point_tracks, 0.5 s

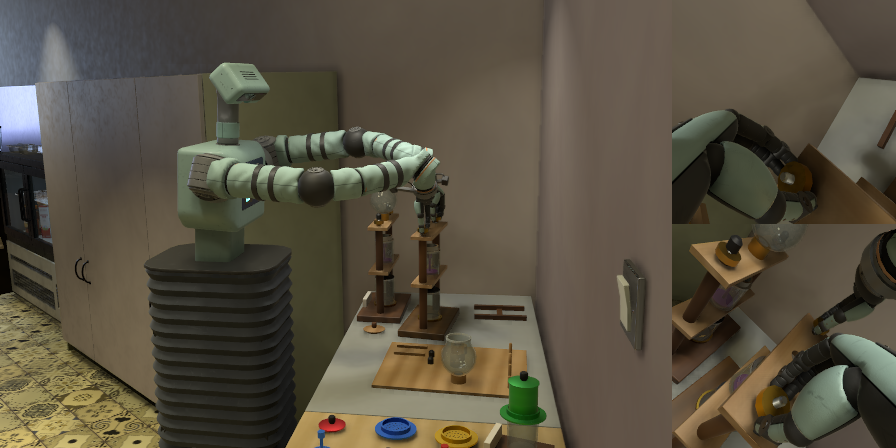R 234 11 1911, 2 98 19, 25 -19 95, 25, tips 12 19 105, 17 56 106, 3 56 105. L 293 -20 2069, 2 98 20, -49 18 -85, 26, tips 14 -18 104, 18 -55 105, 3 -57 105. Base. Camera 697, -3 -98 -20
0: (421.6, 183.1, 1.888)
1: (420.5, 228.9, 1.890)
2: (422.8, 225.6, 1.932)
3: (0.012, 0.019, 0.105)
4: (0.017, 0.056, 0.106)
5: (0.003, 0.056, 0.105)
10: (435.7, 175.3, 2.045)
11: (432.4, 217.5, 2.049)
12: (438.3, 214.7, 2.088)
13: (0.014, -0.018, 0.104)
14: (0.018, -0.055, 0.105)
15: (0.003, -0.057, 0.105)
base: (0.000, 0.000, 0.000)

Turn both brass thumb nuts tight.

0: (421.7, 183.1, 1.888)
1: (418.5, 228.0, 1.902)
2: (425.1, 226.4, 1.920)
3: (0.014, 0.035, 0.101)
4: (0.017, 0.047, 0.103)
5: (0.004, 0.054, 0.104)
10: (435.7, 175.5, 2.046)
11: (431.4, 216.8, 2.063)
12: (439.2, 215.9, 2.075)
13: (0.014, -0.031, 0.101)
14: (0.018, -0.048, 0.103)
15: (0.003, -0.054, 0.103)
